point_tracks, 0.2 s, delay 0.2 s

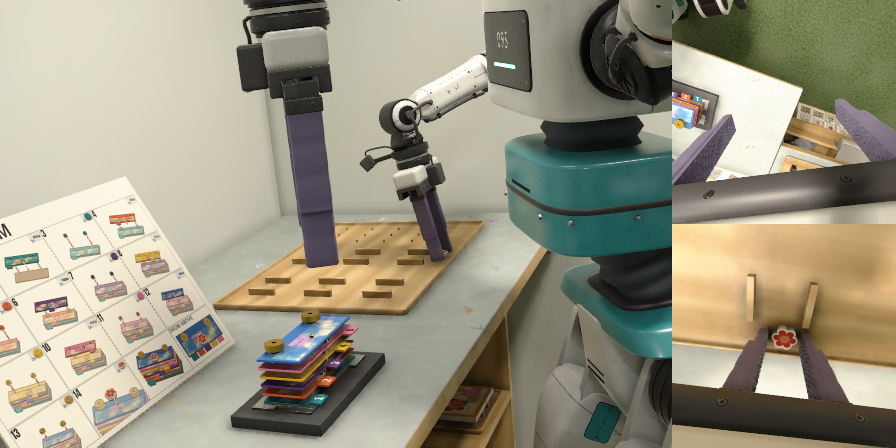R 195 49 1600, 31 94 14, 40 -26 88, 41. L -17 5 726, 11 97 23, 8 22 -97, 128. Base. Camera 462, -11 -97 -23
0: (420.9, 188.1, 1.584)
1: (434.8, 254.0, 1.574)
2: (444.5, 244.6, 1.627)
10: (297.2, 85.9, 0.698)
11: (320.5, 251.2, 0.654)
12: (310.2, 210.2, 0.798)
base: (0.000, 0.000, 0.000)

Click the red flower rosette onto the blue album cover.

0: (420.6, 186.3, 1.582)
1: (435.9, 251.0, 1.579)
2: (442.8, 244.3, 1.618)
